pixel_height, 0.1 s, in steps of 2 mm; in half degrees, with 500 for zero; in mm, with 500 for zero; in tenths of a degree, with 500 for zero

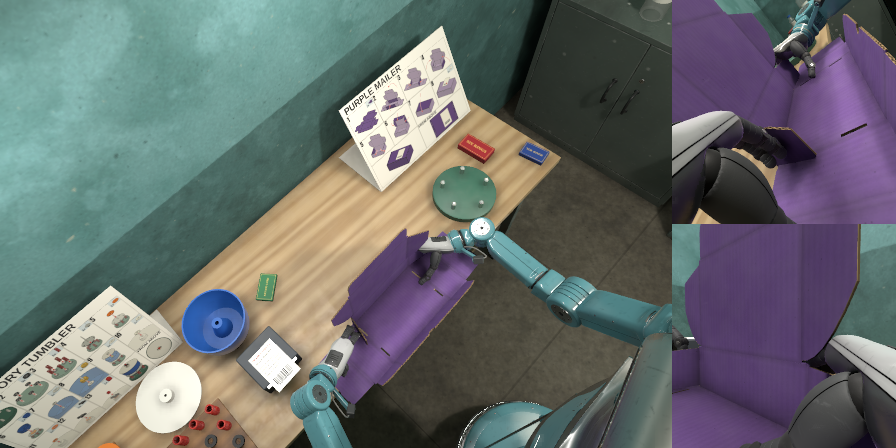R 63 1239 471, -58 58 -58, -81 -44 37, 68, tips 23 8 124, 21 92 126, 4 89 126. L -107 1238 253, 12 97 21, -33 24 -91, 87, tips 15 4 125, 21 -98 126, 4 -98 125. Base. Camera 2067, -10 89 45, 99 11 0

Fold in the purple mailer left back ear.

R409273410500500500504t492497500i500500500m500500500 L354352417498509504507t495503499i501497500m500498500 B500500500
